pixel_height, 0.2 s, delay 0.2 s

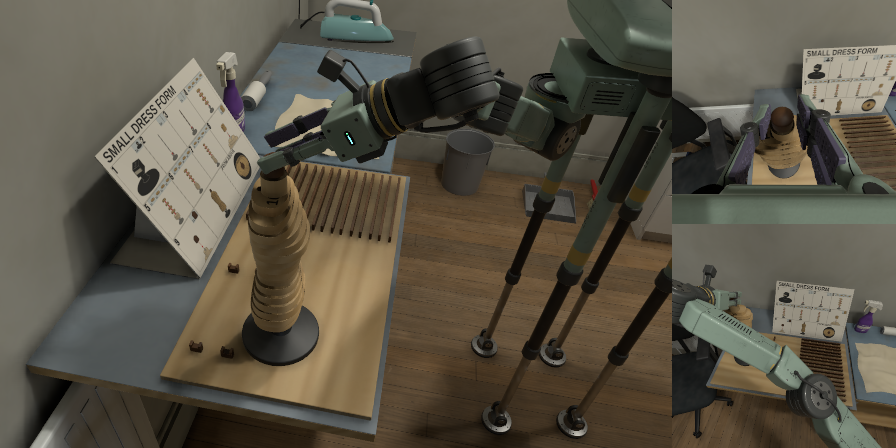R -58 366 562, -81 55 21, 26 1 97, 34. Base. Camera 756, 3 65 76, 100 -4 0

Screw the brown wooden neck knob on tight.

R277153388501492499510 B500500500
